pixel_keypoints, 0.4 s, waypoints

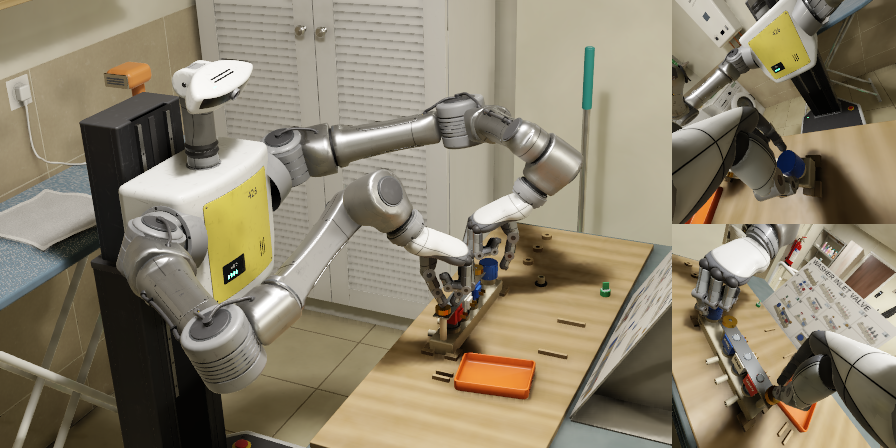R 190 125 1702, 9 90 42, 100 -9 -3, 0, tips 17 41 134, 18 60 135, 7 47 81, -11 44 72. L 284 72 1890, 1 91 42, 100 -3 5, 26, tips 14 -21 134, 17 -80 136, 7 -47 80, -11 -44 71. Base. Camera 954, -6 -91 -42

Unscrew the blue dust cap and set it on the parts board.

R607515500604611500619610500t500500500i500500499m500500500r500499499 L653468500659555500641557500t501495500i500510500m500500500r500500500 B500500500
